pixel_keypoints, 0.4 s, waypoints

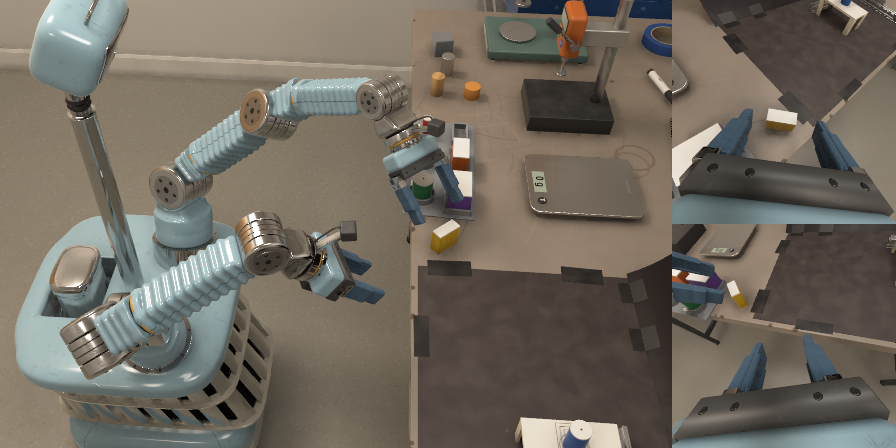R 51 93 1221, 70 29 65, 31 70 -65, 52. L 184 -32 1361, 45 89 9, -79 45 -41, 84. Camera 1052, 0 -68 -73

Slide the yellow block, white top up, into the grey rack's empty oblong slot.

R477555500 L580423512588529511629492511
